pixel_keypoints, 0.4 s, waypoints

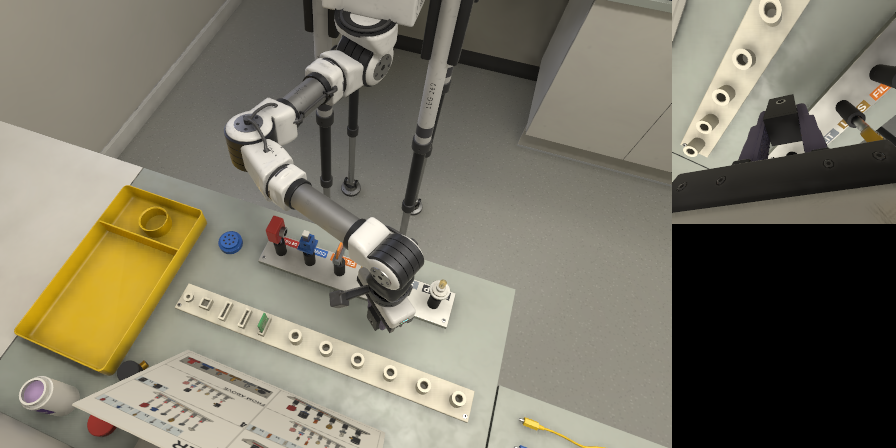R 82 172 837, -2 52 85, -48 -75 45, 31. Base. Camera 903, -1 -50 -86

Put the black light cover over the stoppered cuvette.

R509539449516599459499574452 B500500500
